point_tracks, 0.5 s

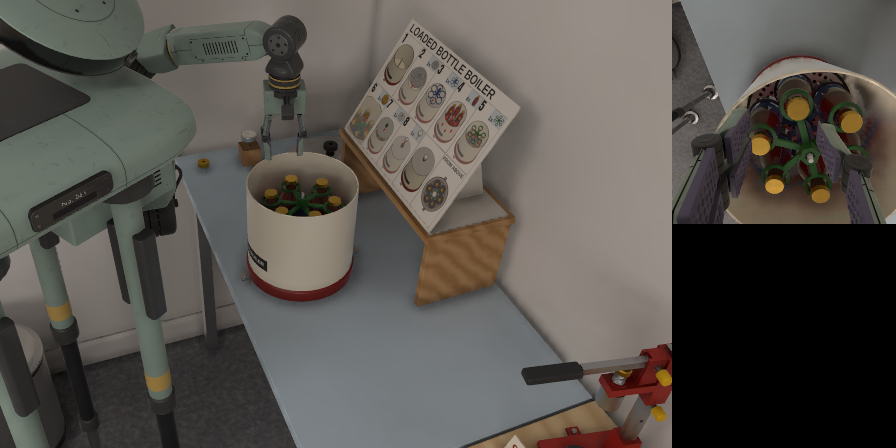R -111 -162 1460, -6 77 63, 99 -5 14, 55. Base. Camera 1810, 6 -78 -63
0: (283.4, 96.0, 1.384)
1: (265.2, 146.9, 1.455)
2: (300.4, 145.9, 1.465)
base: (0.000, 0.000, 0.000)

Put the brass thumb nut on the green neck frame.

0: (255.7, 83.1, 1.465)
1: (240.9, 135.2, 1.525)
2: (271.4, 128.0, 1.556)
